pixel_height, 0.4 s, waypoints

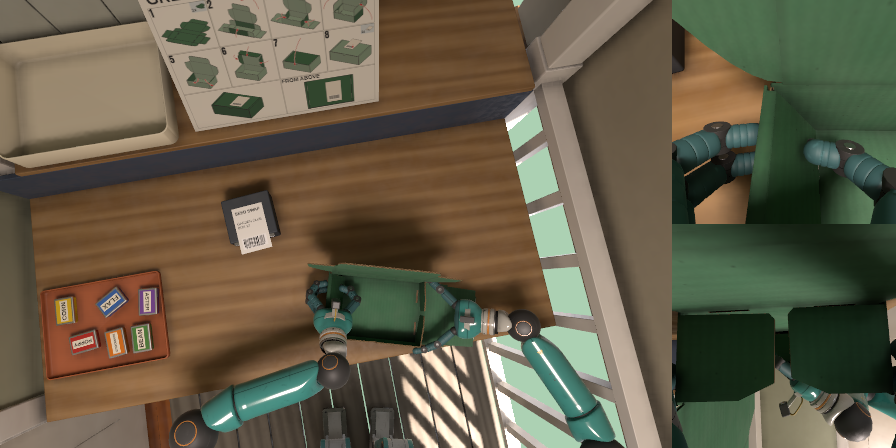R 215 1041 -69, -92 37 9, -10 0 -100, 126, tips 0 -90 136, 12 87 138, -12 88 138. L 5 1050 0, 0 66 75, 99 10 -9, 27, tips 0 23 130, 12 -22 131, -12 -20 131. Base. Camera 1089, 1 99 14, 100 -1 0

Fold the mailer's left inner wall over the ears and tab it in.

R418312048t500501501i500500500m500498501 L330283038499500492476t500485492i500512495m500510495 B500500500
